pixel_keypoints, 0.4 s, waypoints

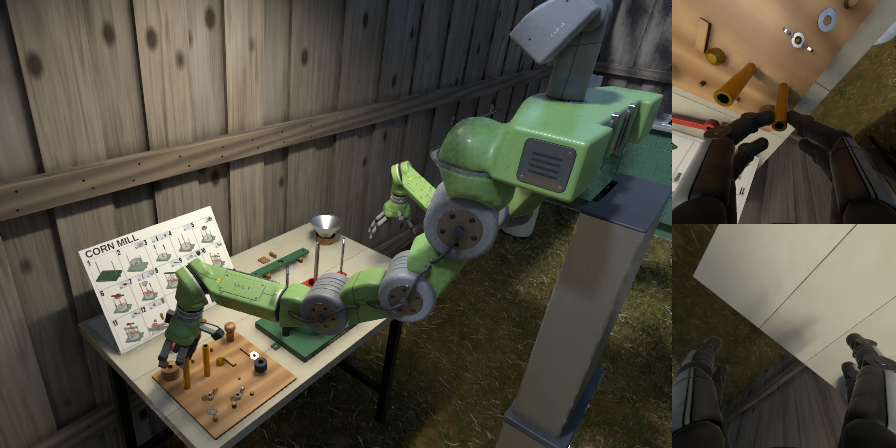R 205 39 1707, -8 81 58, -99 -3 -10, 126, tips 18 -77 145, 18 77 145, -18 78 145, -18 -77 145. L -384 326 1134, -32 82 48, -19 44 -88, 9, tips 19 8 146, 18 -17 145, -18 -26 147, -18 25 146. Base. Camera 932, 7 -89 -46

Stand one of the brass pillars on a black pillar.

R560474500t500500500i500500500m500500500r500500501 L350631487339689491343680484t500485493i500516494m500500500r500500500 B500500500
